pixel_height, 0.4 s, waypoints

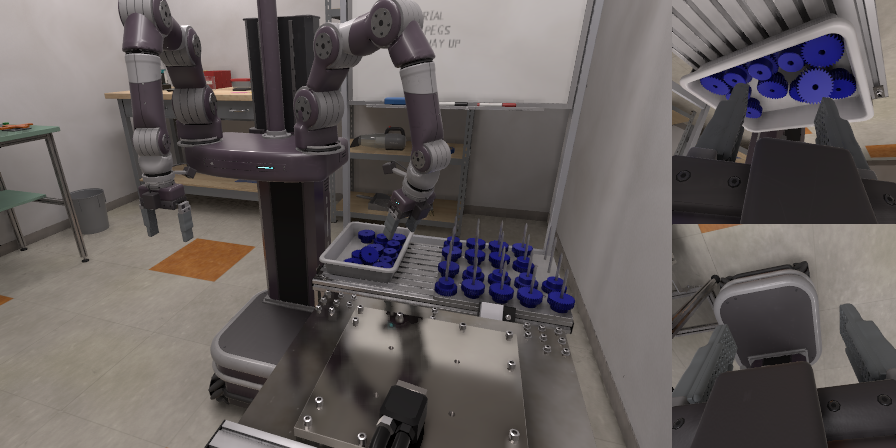R -415 393 898, 0 100 0, -94 0 33, 94. L 150 399 908, -19 90 39, -85 4 -52, 61. Base. Camera 524, -1 39 92, 100 2 0

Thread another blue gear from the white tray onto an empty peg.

R169232131500500500500 L372231112510512510500 B500500500
